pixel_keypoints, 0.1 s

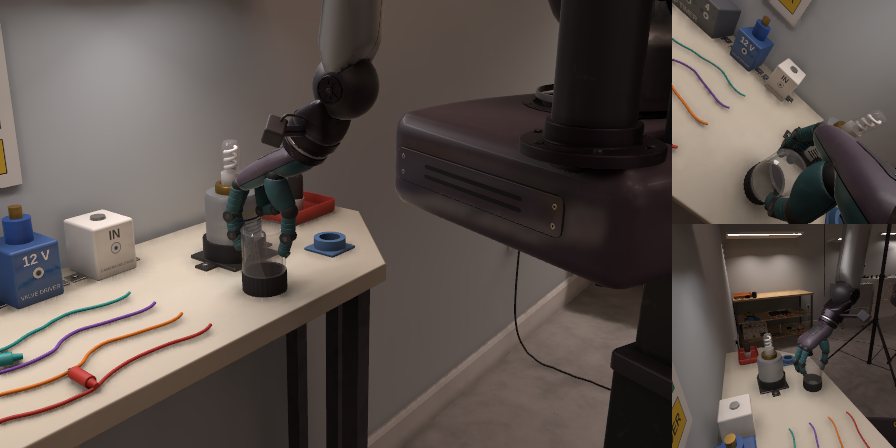R -93 24 949, 0 95 32, -85 -17 50, 48, tips 15 16 124, 24 79 125, 6 79 125, -10 40 63, -21 39 56. Camera 386, 0 -95 -31

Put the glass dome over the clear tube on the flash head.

R422350490443495495409486485t504542486i498476495m500478493r500500497l501501498
